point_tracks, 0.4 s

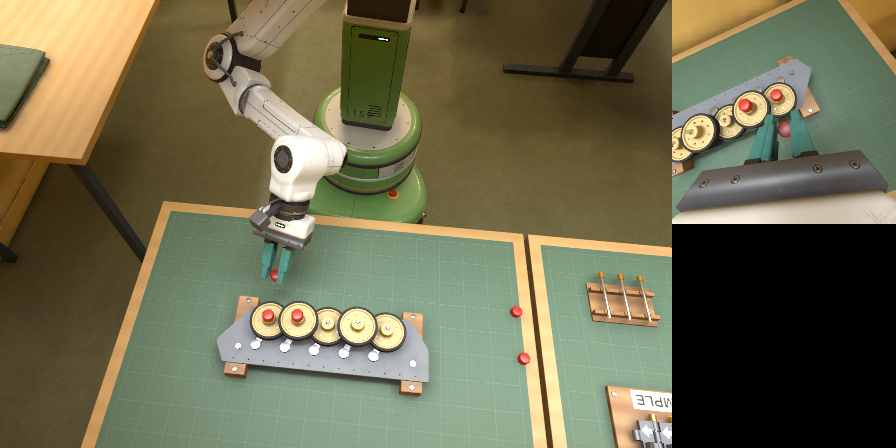R -114 91 897, -23 90 38, -94 -31 17, 21. Base. Camera 949, 1 -51 -86
0: (286.0, 213.3, 0.852)
1: (283.7, 275.6, 0.894)
2: (263.4, 268.4, 0.901)
base: (0.000, 0.000, 0.000)

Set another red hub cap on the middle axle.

0: (322.1, 242.0, 0.825)
1: (320.2, 304.2, 0.867)
2: (309.2, 302.3, 0.868)
